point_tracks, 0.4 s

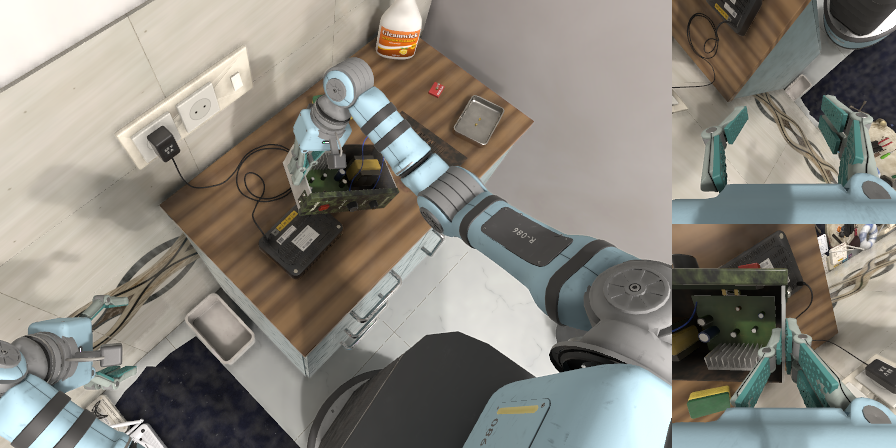R -70 -101 879, -39 50 78, -86 10 -50, 3. L -324 168 685, 13 6 99, 4 100 -7, 90. Camera 952, 4 -39 -92
0: (321.1, 129.0, 0.786)
1: (303.6, 169.8, 0.885)
2: (292.9, 170.3, 0.873)
10: (59.9, 353.0, 0.566)
11: (117.9, 373.2, 0.681)
12: (117.7, 298.5, 0.689)

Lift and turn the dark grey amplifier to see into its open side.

0: (273.3, 138.9, 0.754)
1: (263.7, 175.0, 0.860)
2: (253.1, 174.0, 0.853)
10: (79.5, 359.1, 0.594)
11: (158.1, 360.4, 0.707)
12: (127.7, 296.0, 0.709)
